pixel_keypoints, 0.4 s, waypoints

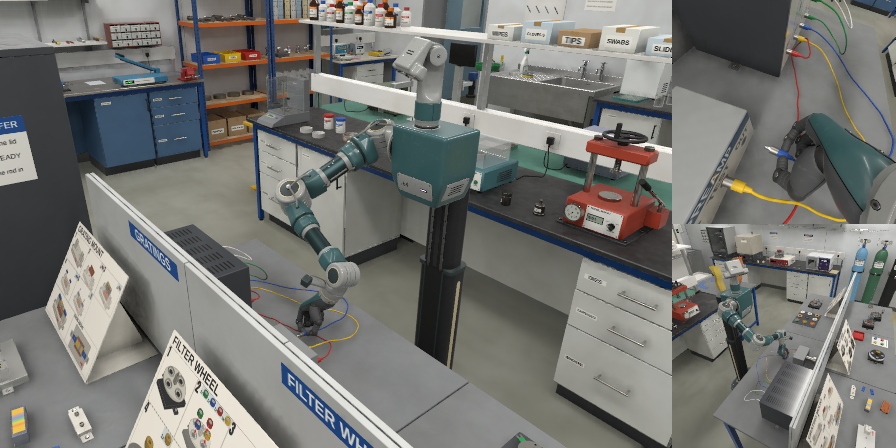R -83 318 1473, -16 99 0, -57 -9 82, 0, tips 19 35 106, 20 56 108, 6 45 63, -10 44 56, -22 42 51. Base. Camera 946, 1 -91 -42

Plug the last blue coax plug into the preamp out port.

R475605498470667501468667496t501510495i501490493m500500500r500500500l500500499 B500500500
